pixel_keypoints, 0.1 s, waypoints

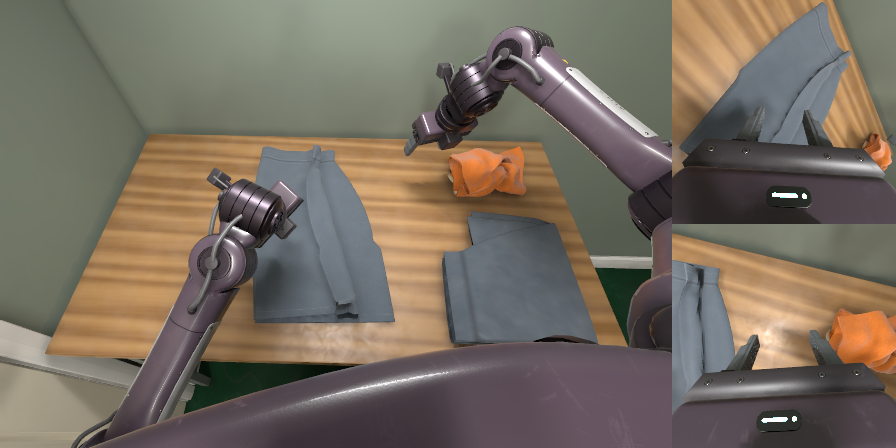R 201 -175 742, -14 21 97, 95 -24 19, 73. L -108 -13 643, 2 2 100, 68 -74 1, 55. Base. Head -14 57. Camera 1494, 0 -54 -84

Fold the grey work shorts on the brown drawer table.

R611346496566399490603378500 L421476510451466508423497509 B500500500 E498497
